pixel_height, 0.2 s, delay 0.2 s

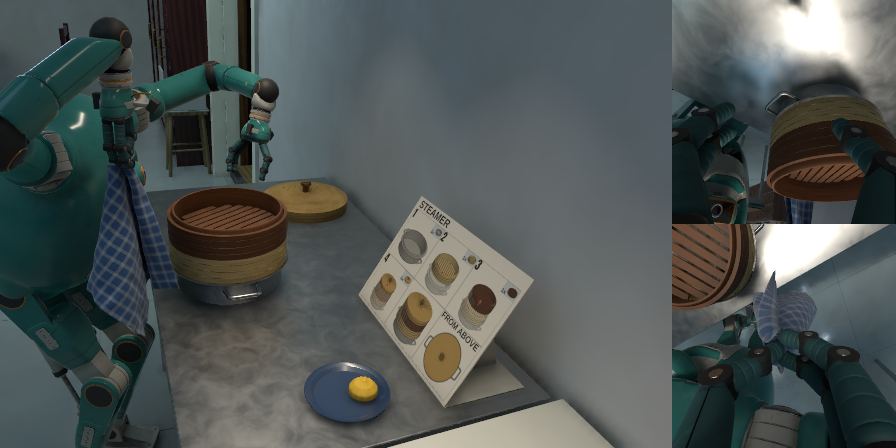R -404 373 1061, 0 100 1, -6 1 -100, 0, tips 0 -8 144, 12 4 146, -12 1 146. L -227 548 1520, -20 93 -32, 86 1 -52, 92, tips 0 55 146, 12 -54 147, -12 -54 147. Base. Camera 764, 2 42 91, 100 -6 0

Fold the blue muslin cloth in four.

R123159391t500524486i500480488m500482489 L246170217500500500501t500500500i500500500m500500500 B479514525
